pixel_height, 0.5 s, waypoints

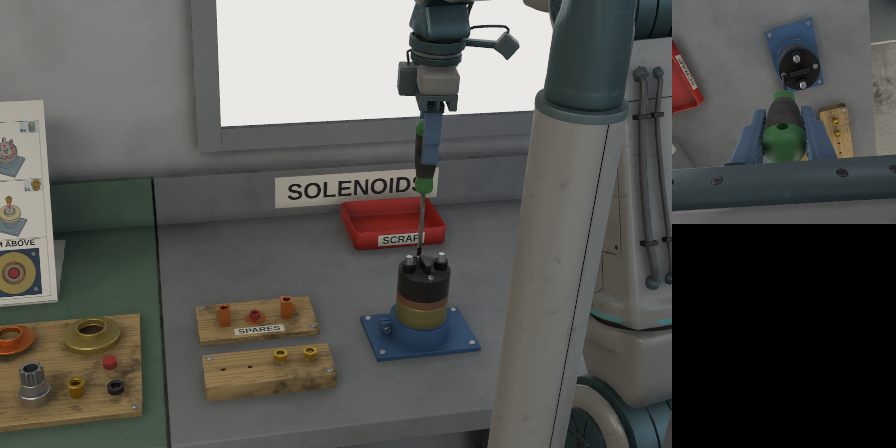R 133 450 1069, 0 100 1, 2 1 -100, 31. Base. Camera 730, 1 47 88, 100 -3 0

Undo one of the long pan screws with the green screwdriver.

R427149277500375499490 B500500500
